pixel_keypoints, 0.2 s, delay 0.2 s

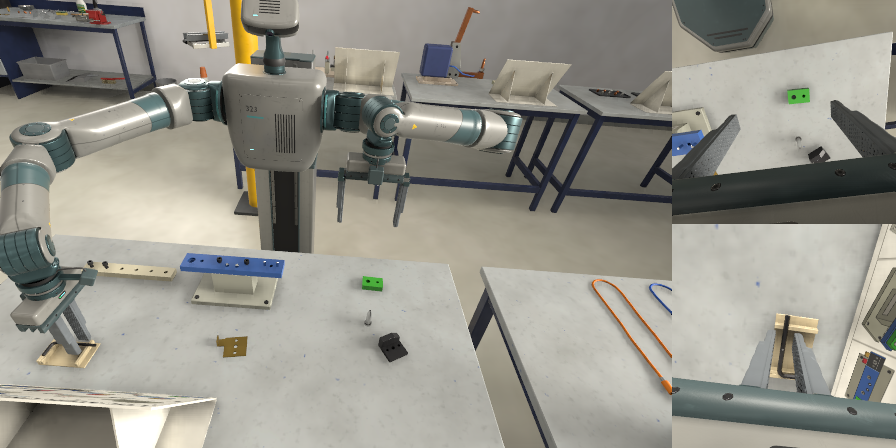R -557 255 778, -6 80 59, -5 59 -81, 25. L 80 -14 897, -6 80 59, 100 8 0, 128. Base. Camera 724, 6 -80 -59

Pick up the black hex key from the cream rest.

R221620502249662501237689501 L537427500560494500501487500 B500500500
